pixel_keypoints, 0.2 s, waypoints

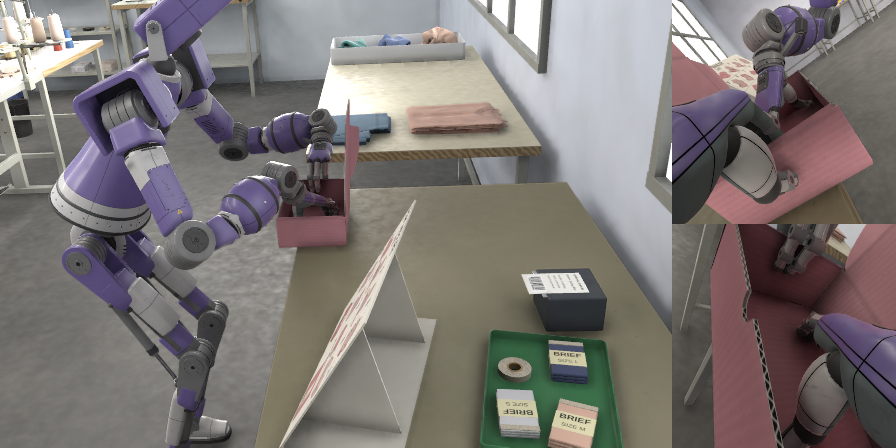R -68 17 1805, 8 89 44, 61 -39 69, 96, tips 15 -37 105, 21 130 107, 4 130 108, -13 131 104. L -56 -98 1915, 2 100 3, 8 -3 100, 10, tips 14 -33 123, 23 -58 124, 6 -59 123, -10 -43 56. Base. Camera 1579, -5 -90 -43

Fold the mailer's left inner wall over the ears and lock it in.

R469453503459527502486502502t502504503i500500500m503488506r500500500 L478384491480447497479448502t500496498i500501499m500499500r500501500 B500500500
